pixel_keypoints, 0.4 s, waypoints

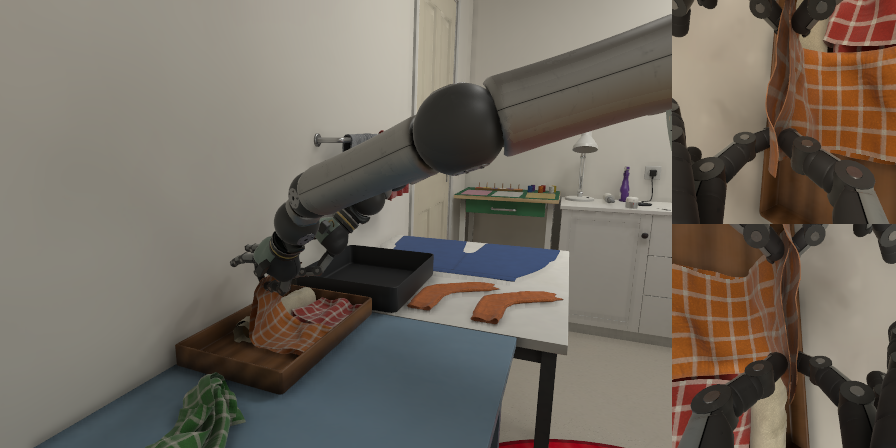R -94 104 1060, -72 69 -2, -68 -70 20, 0, tips 0 -6 145, 23 86 142, 0 11 148, -23 78 145. L -142 123 970, -33 54 78, 68 70 -20, 0, tips 0 4 144, 23 -87 141, 0 -12 147, -23 -78 145. Camera 448, 0 -98 -19

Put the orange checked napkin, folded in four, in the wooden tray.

R510545492477608490471598491t500511495i500500500m500479490r500500500 L461585489451631489445620489t500492496i500497498m500517493r500500500
